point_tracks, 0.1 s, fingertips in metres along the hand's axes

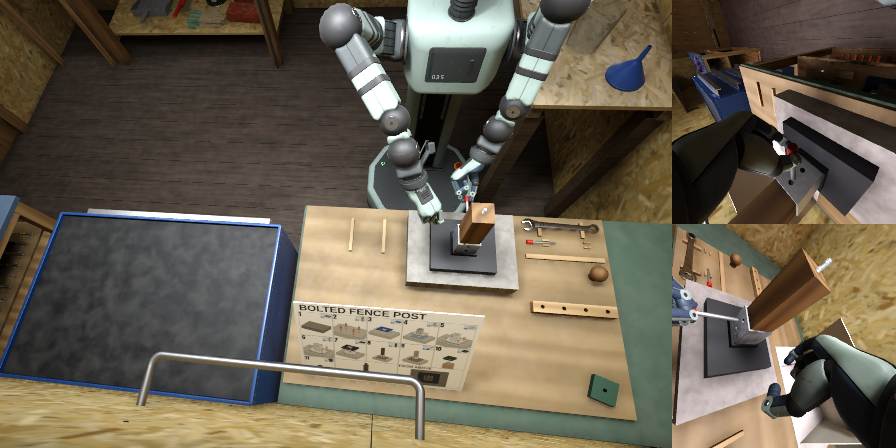R 230 -26 978, 9 38 92, 56 75 -36, 20, tips 14 17 90, 14 62 92, 5 36 62, -8 34 56. L 361 -71 1058, 23 92 31, 89 -7 -44, 3, tips 13 -29 105, 13 -50 106, 5 -38 53, -8 -36 47. Base. Camera 1136, -9 -38 -92
0: (431.9, 191.2, 0.868)
1: (420.0, 207.1, 0.985)
2: (430.1, 218.6, 0.971)
3 thumb: (0.014, 0.017, 0.090)
4 index: (0.014, 0.062, 0.092)
5 middle: (0.005, 0.036, 0.062)
6 ring: (-0.008, 0.034, 0.056)
10: (460.2, 154.9, 1.021)
11: (469.9, 197.0, 1.053)
12: (461.4, 197.9, 1.063)
13 thumb: (0.013, -0.029, 0.105)
14 index: (0.013, -0.050, 0.106)
15 middle: (0.005, -0.038, 0.053)
16 ring: (-0.008, -0.036, 0.047)
base: (0.000, 0.000, 0.000)

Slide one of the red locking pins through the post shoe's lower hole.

0: (432.0, 191.0, 0.868)
1: (420.1, 207.0, 0.985)
2: (430.1, 218.4, 0.971)
3 thumb: (0.014, 0.016, 0.090)
4 index: (0.014, 0.062, 0.091)
5 middle: (0.005, 0.037, 0.062)
6 ring: (-0.008, 0.034, 0.055)
10: (459.0, 158.8, 1.037)
11: (467.8, 200.3, 1.071)
12: (460.3, 200.9, 1.079)
13 thumb: (0.014, -0.039, 0.101)
14 index: (0.015, -0.039, 0.103)
16 ring: (-0.008, -0.035, 0.047)
